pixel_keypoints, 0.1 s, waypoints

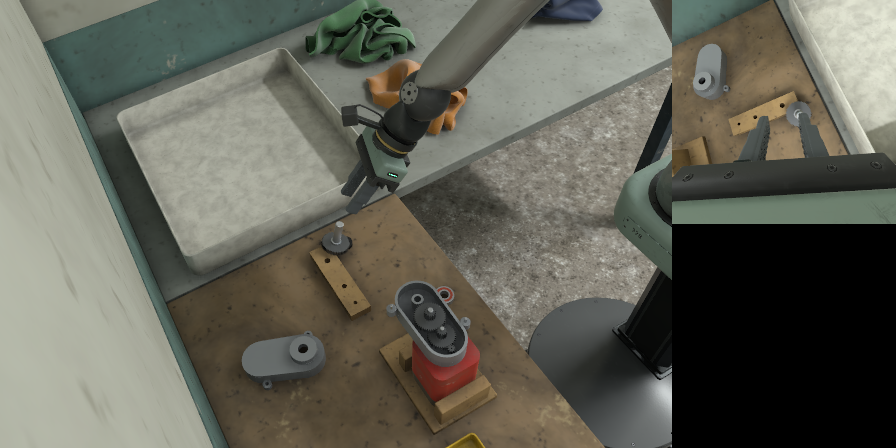R 27 -44 1082, -48 67 57, -18 -71 68, 33. Camera 987, -9 -61 -79

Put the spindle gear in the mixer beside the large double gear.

R541412555506496553503465552
